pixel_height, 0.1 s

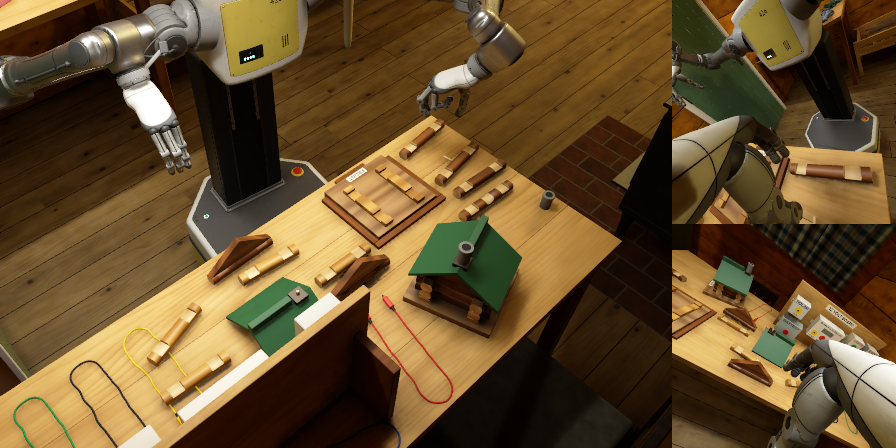R -348 937 992, 0 100 0, 57 0 -82, 104, tips 9 -10 133, 25 112 135, 7 113 135, -11 113 131. L 268 1048 1244, 0 100 0, 100 0 -9, 61, tips 12 -13 134, 25 -90 135, 7 -90 135, -11 -44 71. Base. Camera 1194, 0 77 64, 100 0 0

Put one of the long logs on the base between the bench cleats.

R169147256 L436110131501518500495t500496500i500503500m500504500r501500500
